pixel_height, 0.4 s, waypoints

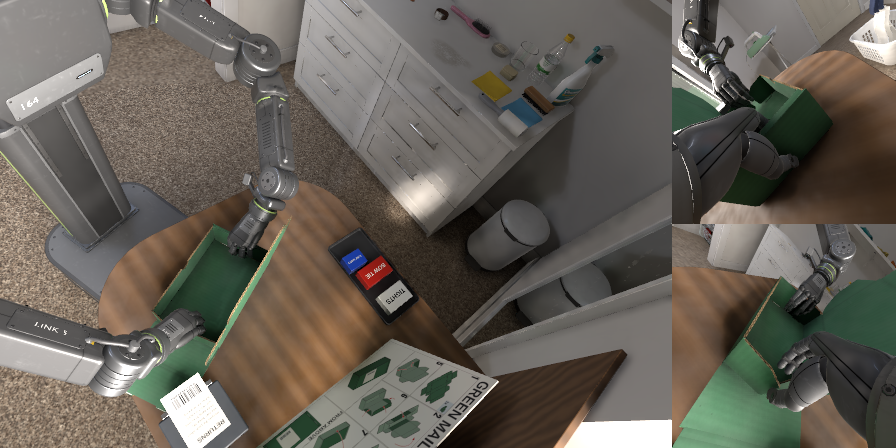R -142 839 181, 2 100 3, 57 -4 82, 29, tips 13 18 104, 17 60 105, 3 60 105, -10 60 102, -23 62 92. L -50 866 393, -7 99 -10, 56 12 82, 3, tips 14 -29 104, 18 -45 105, 7 -44 105, -11 -41 102, -24 -40 91. Base. Camera 888, 19 86 48, 98 -22 0

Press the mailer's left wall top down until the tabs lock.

R179330048500500500488t500506500i500492500m500493500r500491500l500492500 L238247022500500500497t501467483i498519490m497510494r501503498l500500501 B500500500
